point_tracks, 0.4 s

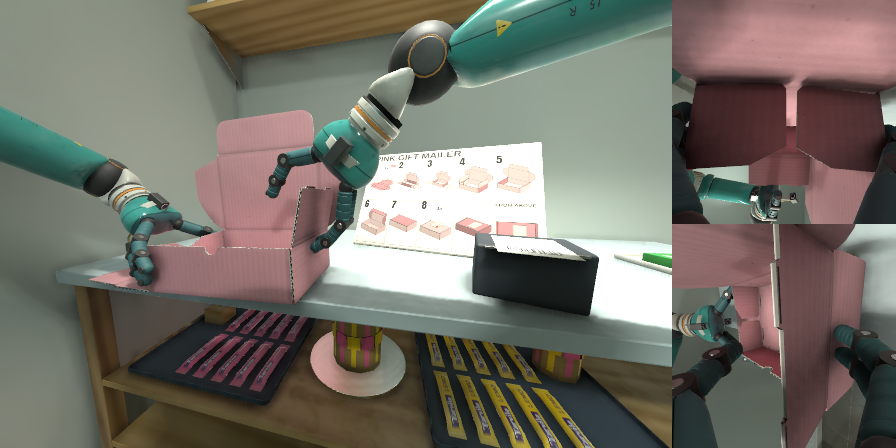R -59 -16 335, -64 63 43, 68 73 -7, 87, tips 0 -48 146, 12 54 147, -12 57 147. L -240 58 392, 79 61 -9, 22 -14 96, 126, tips 0 92 134, 12 -85 139, -12 -90 136. Base. Head 14 8. Camera 947, 0 -99 -14
0: (349.2, 150.0, 0.283)
1: (271.9, 186.2, 0.339)
2: (319.3, 238.4, 0.331)
3: (0.000, -0.048, 0.146)
4: (0.012, 0.054, 0.147)
5: (-0.012, 0.057, 0.147)
10: (149.0, 214.6, 0.403)
11: (226.5, 246.1, 0.463)
12: (156.3, 270.4, 0.322)
13: (0.000, 0.092, 0.134)
14: (0.012, -0.085, 0.139)
15: (-0.012, -0.090, 0.136)
base: (0.000, 0.000, 0.000)
head: (0.244, 0.140)

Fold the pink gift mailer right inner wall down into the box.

0: (376.7, 141.8, 0.274)
1: (291.1, 172.1, 0.329)
2: (330.9, 227.0, 0.325)
3: (0.000, -0.045, 0.146)
4: (0.012, 0.049, 0.147)
5: (-0.012, 0.051, 0.147)
10: (149.8, 214.8, 0.404)
11: (227.0, 246.6, 0.462)
12: (156.4, 270.8, 0.321)
13: (0.000, 0.089, 0.136)
15: (-0.012, -0.087, 0.138)
